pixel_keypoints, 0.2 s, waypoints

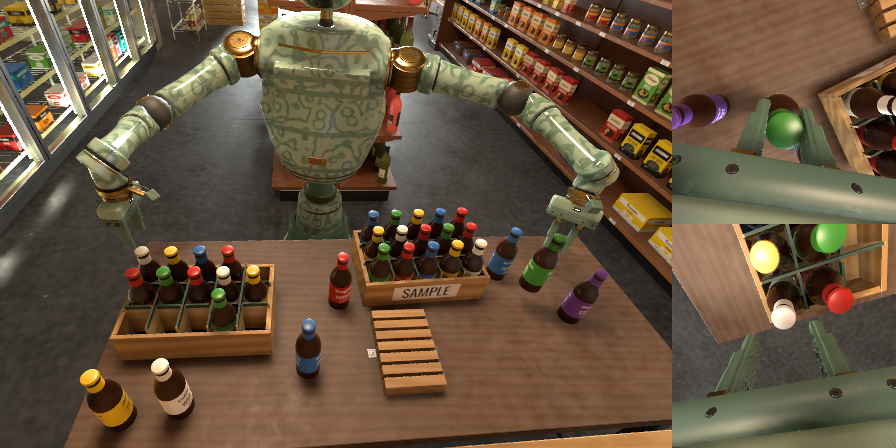R -487 25 886, -7 74 67, 1 67 -74, 52. L 575 56 959, -26 90 35, -85 -38 35, 30. Base. Camera 898, 6 -75 -66

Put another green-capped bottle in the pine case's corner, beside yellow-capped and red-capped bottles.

R283455500 L742442459710503460726513461 B500500500
